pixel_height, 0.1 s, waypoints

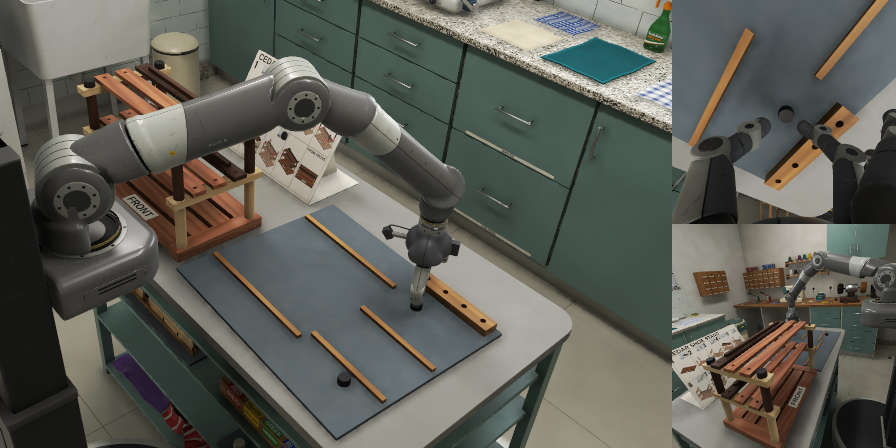R 269 1065 1223, 0 100 -1, 30 1 95, 35, tips 0 -30 176, 30 124 157, 0 28 178, -30 123 159. Base. Camera 1131, 4 59 81, 100 -8 0

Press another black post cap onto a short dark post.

R418294049500500500501i500500500m500499500r500502498 B500500500
